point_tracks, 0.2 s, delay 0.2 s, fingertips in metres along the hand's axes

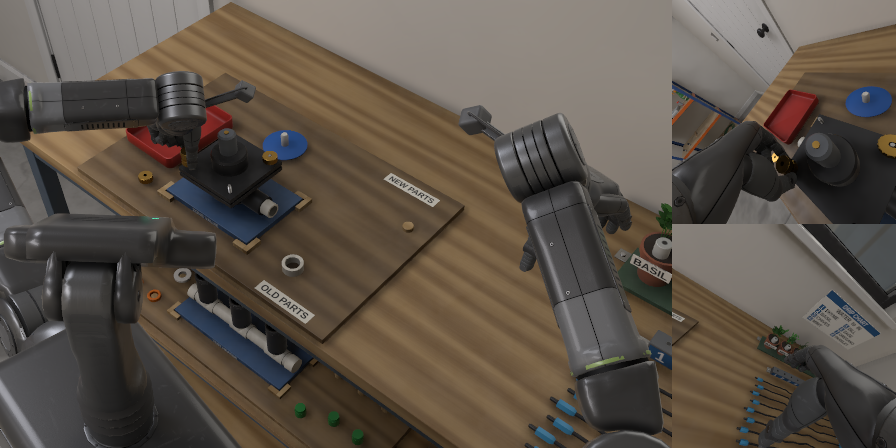R 265 16 994, 0 69 72, 77 -46 44, 96, tips 15 -12 123, 21 106 124, 4 106 125, -13 107 122, -28 104 102. L -247 -115 1415, 0 69 72, 39 67 -64, 9, tips 15 -30 124, 15 -62 125, 6 -44 66, -9 -40 59, -21 -40 53. Base. Camera 1061, 0 -69 -72
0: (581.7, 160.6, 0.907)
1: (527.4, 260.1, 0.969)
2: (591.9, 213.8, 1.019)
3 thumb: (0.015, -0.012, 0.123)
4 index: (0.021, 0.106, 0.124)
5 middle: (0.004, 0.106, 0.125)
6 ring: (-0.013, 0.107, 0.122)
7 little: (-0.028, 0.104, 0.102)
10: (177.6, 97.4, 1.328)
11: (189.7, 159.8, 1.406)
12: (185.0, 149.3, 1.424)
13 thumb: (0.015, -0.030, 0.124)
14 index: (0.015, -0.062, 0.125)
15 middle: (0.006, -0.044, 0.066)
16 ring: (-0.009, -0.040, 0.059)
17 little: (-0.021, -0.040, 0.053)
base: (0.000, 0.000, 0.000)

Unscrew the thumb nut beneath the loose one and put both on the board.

0: (581.3, 160.1, 0.908)
1: (527.0, 259.6, 0.969)
2: (591.5, 213.4, 1.020)
10: (170.4, 85.6, 1.319)
11: (183.2, 147.4, 1.399)
12: (178.9, 140.5, 1.411)
13 thumb: (0.017, -0.045, 0.120)
14 index: (0.017, -0.050, 0.121)
15 middle: (0.006, -0.044, 0.063)
16 ring: (-0.010, -0.042, 0.056)
17 little: (-0.021, -0.041, 0.052)
